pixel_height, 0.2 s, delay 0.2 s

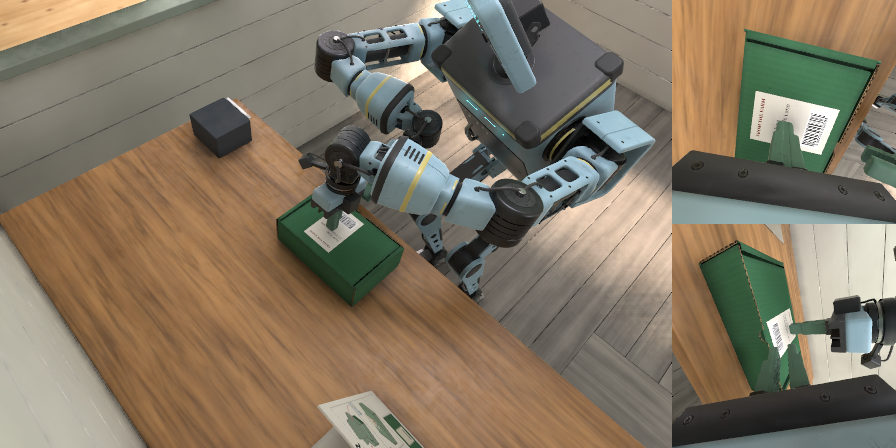R 128 827 693, -65 35 -68, -24 -94 -25, 12. L 51 840 616, -8 99 -8, 71 11 70, 0. Base. Camera 939, 6 81 59, 100 -7 0

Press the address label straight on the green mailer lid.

R366193113500500500500 L333224086501500498500 B500500500
